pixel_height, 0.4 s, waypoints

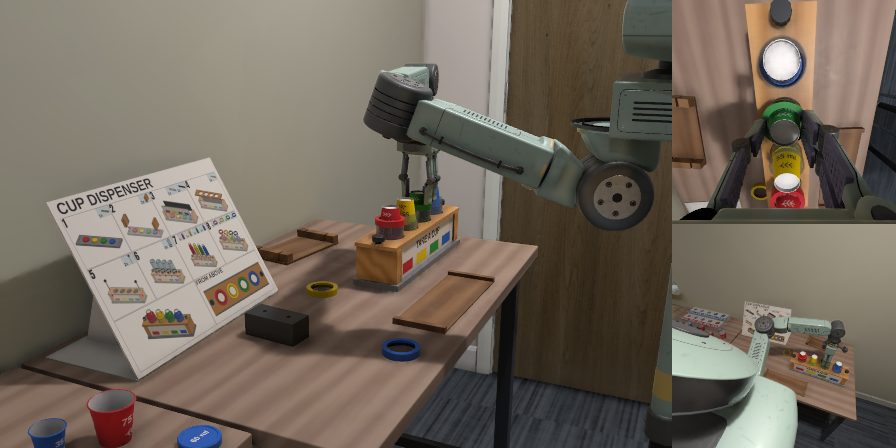R 177 356 1553, 0 100 0, 86 0 -51, 46. Base. Camera 507, 0 26 96, 100 1 0

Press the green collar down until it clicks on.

R417198138500500500500 B500500500
